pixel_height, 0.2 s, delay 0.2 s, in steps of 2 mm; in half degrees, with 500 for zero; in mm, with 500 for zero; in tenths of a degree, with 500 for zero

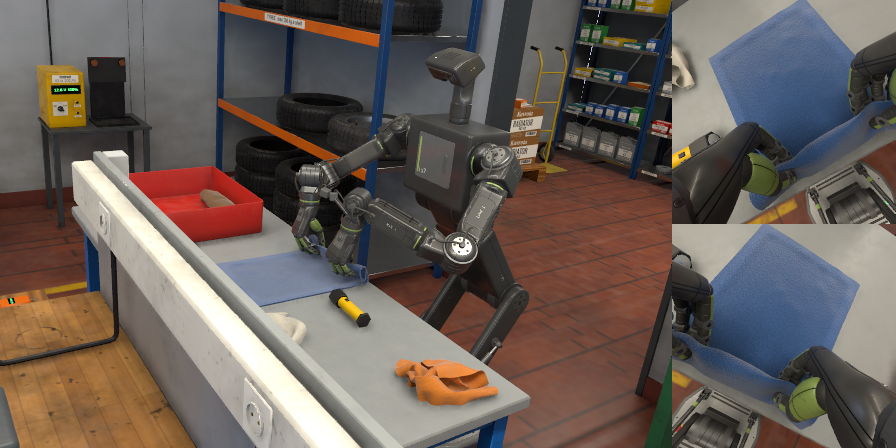R 10 787 1850, 55 83 14, -71 54 -45, 5, tips 15 37 123, 21 57 125, 4 58 125, -13 54 122, -28 55 109. L 91 785 1725, 36 82 43, 71 -55 44, 4, tips 15 -33 126, 23 -53 126, 4 -52 126, -13 -48 122, -27 -49 109. Base. Camera 1670, 3 36 93, 100 -8 0

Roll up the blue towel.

R318248441500500500495t502516494i499491497m500495498r500498500l500499500 L345266442500500500496t502477491i498512495m500506497r500500499l500500500 B500500500
